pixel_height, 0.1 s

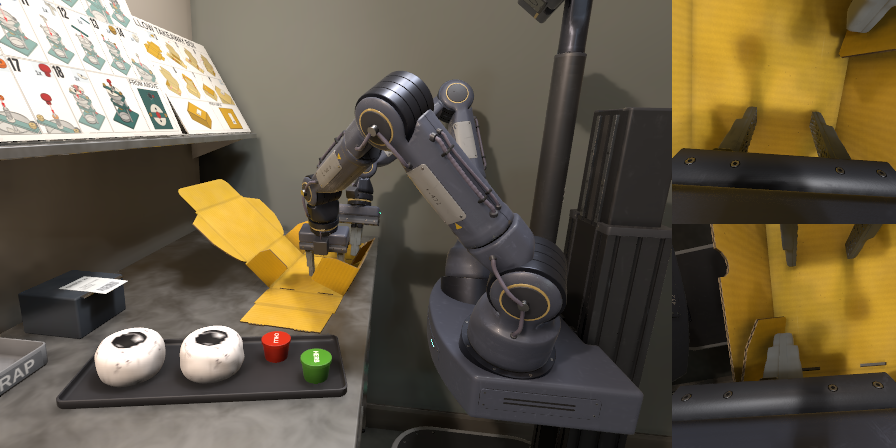R 58 323 1013, -7 95 -29, -97 -1 23, 0. L -15 348 924, 5 96 27, 98 0 -19, 60. Base. Camera 365, 1 24 97, 100 -3 0

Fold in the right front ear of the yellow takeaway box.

R355252039500500500501 L325274008500500500501 B500500500
